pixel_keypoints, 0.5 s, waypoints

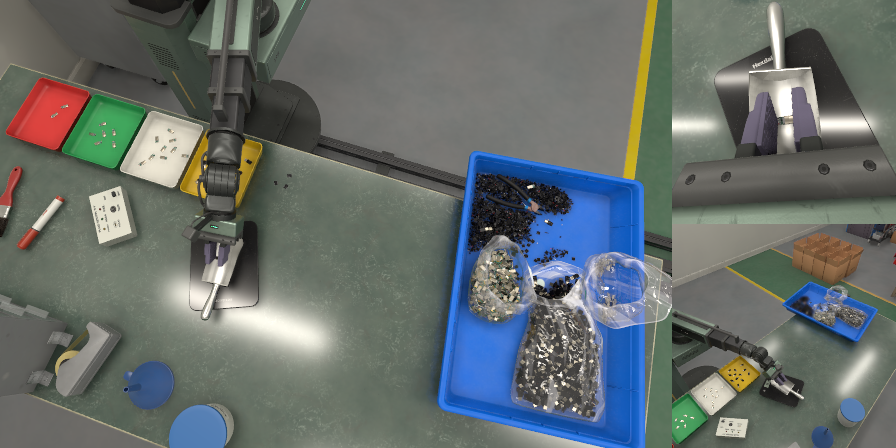R -272 76 931, -16 92 36, -98 -20 7, 18. Base. Camera 992, -1 -29 -96

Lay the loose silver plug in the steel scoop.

R383488503388555524379553522 B500500500
